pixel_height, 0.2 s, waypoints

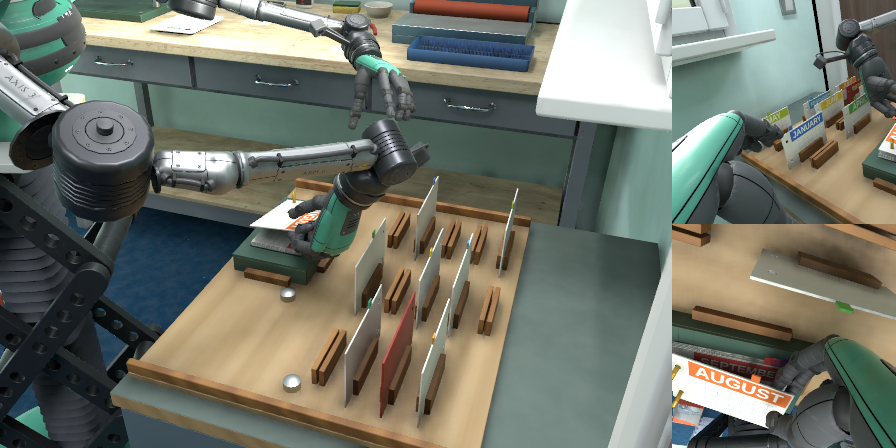R -58 493 817, -74 30 60, 12 94 -32, 15, tips 15 32 125, 24 62 125, 6 62 126, -10 40 65, -22 40 59. L 64 443 1108, -11 78 -62, -59 45 67, 96, tips 15 12 123, 21 -106 124, 4 -106 125, -13 -107 122, -28 -104 102. Base. Camera 580, 0 52 86, 100 0 0

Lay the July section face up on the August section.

R293228088500500500499t500500500i500499500m500499499r500500500l501499501 L372117137 B500500500
